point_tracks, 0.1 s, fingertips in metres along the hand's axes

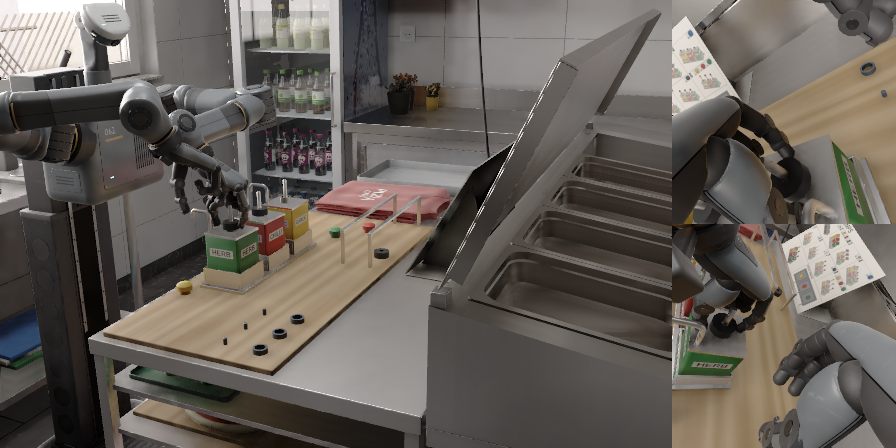R -270 -38 1487, -1 95 30, 88 -14 46, 36, tips 17 21 124, 26 73 125, 6 73 125, -13 40 66. L -230 -8 1639, 3 95 31, -99 -3 17, 26, tips 16 -17 123, 26 -75 125, 6 -44 67, -13 -42 59. Base. Camera 649, -2 -95 -31
0: (194.6, 143.4, 1.451)
1: (183.7, 205.4, 1.474)
2: (211.2, 201.8, 1.500)
3 thumb: (0.017, 0.021, 0.124)
4 index: (0.026, 0.073, 0.125)
5 middle: (0.006, 0.073, 0.125)
6 ring: (-0.013, 0.040, 0.066)
10: (224.9, 165.4, 1.602)
11: (218.6, 219.0, 1.643)
12: (239.1, 219.6, 1.635)
13 thumb: (0.016, -0.017, 0.123)
14 index: (0.026, -0.075, 0.125)
15 middle: (0.006, -0.044, 0.067)
16 ring: (-0.013, -0.042, 0.059)
base: (0.000, 0.000, 0.000)

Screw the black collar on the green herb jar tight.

0: (194.7, 143.3, 1.451)
1: (183.8, 205.3, 1.474)
2: (211.3, 201.7, 1.500)
5 middle: (0.006, 0.073, 0.124)
10: (225.9, 165.4, 1.602)
11: (221.0, 219.0, 1.643)
12: (238.3, 219.6, 1.637)
13 thumb: (0.017, -0.022, 0.123)
14 index: (0.025, -0.071, 0.125)
15 middle: (0.006, -0.043, 0.075)
16 ring: (-0.013, -0.040, 0.067)
